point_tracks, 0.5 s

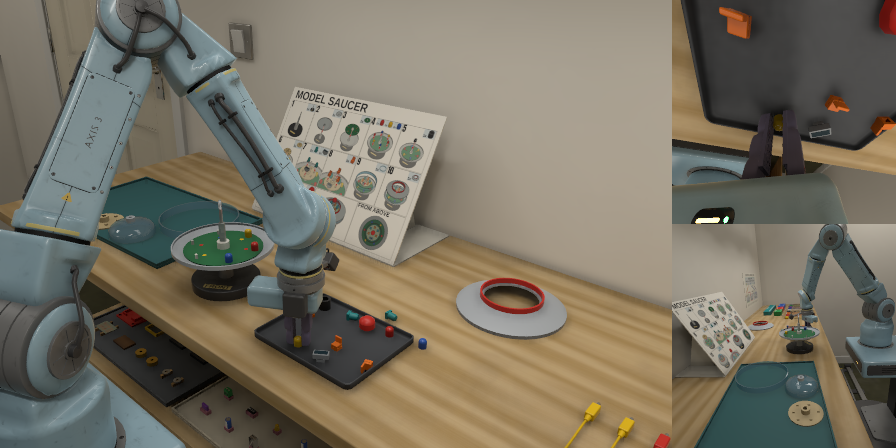R -50 169 922, 0 91 41, 98 9 -20, 12. Base. Camera 552, 0 -91 -41
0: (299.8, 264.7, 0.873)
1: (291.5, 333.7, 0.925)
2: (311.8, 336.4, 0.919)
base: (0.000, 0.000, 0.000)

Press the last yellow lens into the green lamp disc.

0: (287.3, 236.0, 0.871)
1: (283.4, 307.4, 0.921)
2: (296.3, 308.6, 0.918)
